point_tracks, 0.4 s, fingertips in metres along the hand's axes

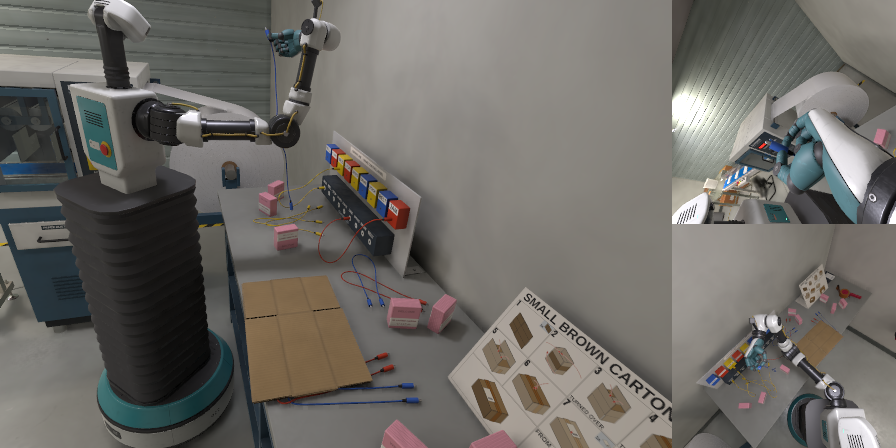R -230 -614 1222, -100 3 -5, -6 -28 96, 0, tips 19 35 106, 19 55 109, 6 44 65, -10 40 58, -21 39 54. Base. Camera 764, 9 -88 -47
0: (301.8, 37.5, 1.228)
1: (265.1, 37.0, 1.212)
2: (265.8, 38.2, 1.232)
3 thumb: (0.019, 0.035, 0.106)
4 index: (0.019, 0.055, 0.109)
5 middle: (0.006, 0.044, 0.065)
6 ring: (-0.010, 0.040, 0.058)
7 little: (-0.021, 0.039, 0.054)
base: (0.000, 0.000, 0.000)

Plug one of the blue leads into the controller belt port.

0: (300.7, 34.4, 1.224)
1: (263.7, 31.5, 1.206)
2: (264.4, 33.2, 1.226)
3 thumb: (0.022, 0.060, 0.088)
4 index: (0.026, 0.028, 0.086)
6 ring: (-0.010, 0.041, 0.058)
7 little: (-0.020, 0.038, 0.054)
